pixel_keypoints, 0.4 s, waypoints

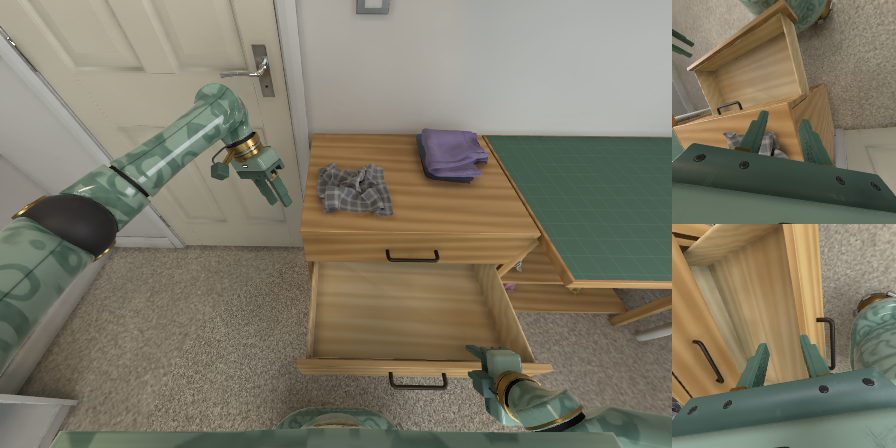R 299 300 542, 1 16 99, 1 99 -16, 44. L -132 -56 581, 36 73 58, -76 -13 63, 43. Base. Head 0 52. Camera 1325, 0 -62 -78

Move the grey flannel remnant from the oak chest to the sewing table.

R664657515627628512633675491 L429394505440457518456472507 B500500500 E500500
